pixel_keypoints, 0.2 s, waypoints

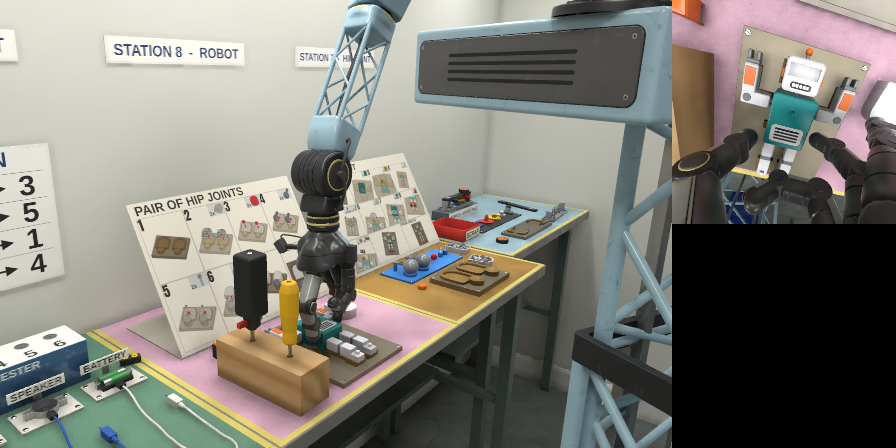R -19 180 1033, 3 97 22, 47 -21 86, 69, tips 0 -48 176, 30 110 169, 0 44 178, -30 -25 119. Camera 510, 1 -96 -27

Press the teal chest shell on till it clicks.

R485540493476644495498621491i500500500m500500500r500500500
